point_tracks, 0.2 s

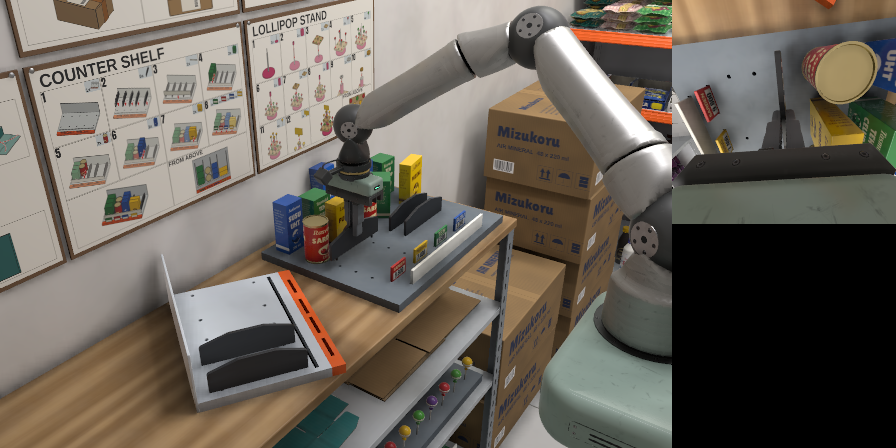R 38 9 1314, 2 89 45, -78 -27 56, 5. Base. Camera 688, -3 -89 -45
0: (352.8, 173.6, 1.260)
1: (358.2, 229.1, 1.307)
2: (348.5, 225.8, 1.321)
base: (0.000, 0.000, 0.000)

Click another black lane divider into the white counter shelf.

0: (338.8, 172.6, 1.225)
1: (344.0, 229.5, 1.273)
2: (336.9, 226.5, 1.286)
